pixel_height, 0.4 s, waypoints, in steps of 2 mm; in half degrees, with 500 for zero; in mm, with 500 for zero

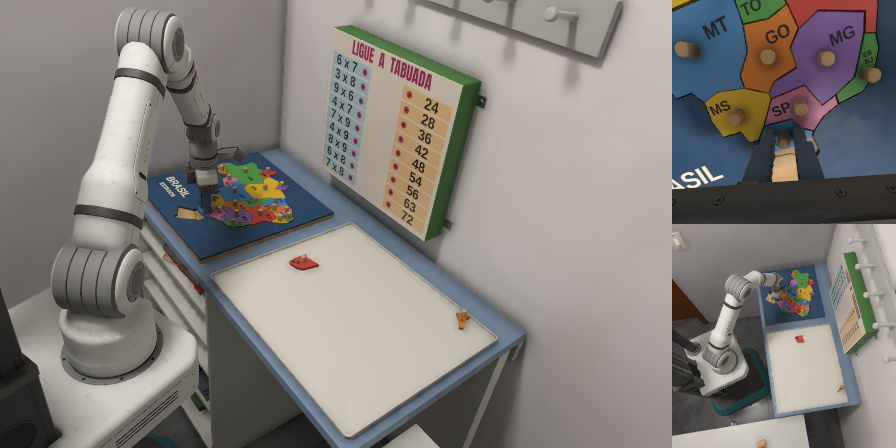R -259 786 1174, 0 100 0, 34 0 -94, 19. Camera 1580, 6 57 82, 99 -10 0

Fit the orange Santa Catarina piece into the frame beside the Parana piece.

R206197409
